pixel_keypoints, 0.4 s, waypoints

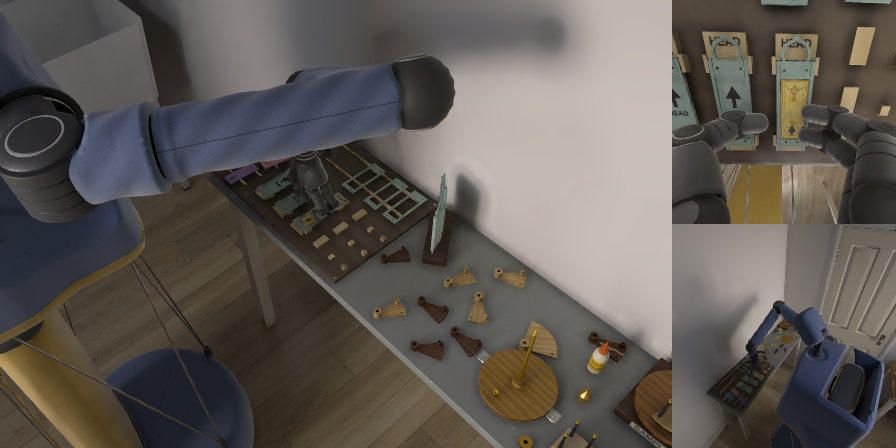R -60 -45 1633, 6 66 75, 62 56 -55, 36, tips 0 -30 158, 15 29 160, -15 29 160. Base. Camera 2033, -5 -66 -75

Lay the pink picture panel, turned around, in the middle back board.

R448361553448402551460421548t500499500i500500500m500500500 B500500500
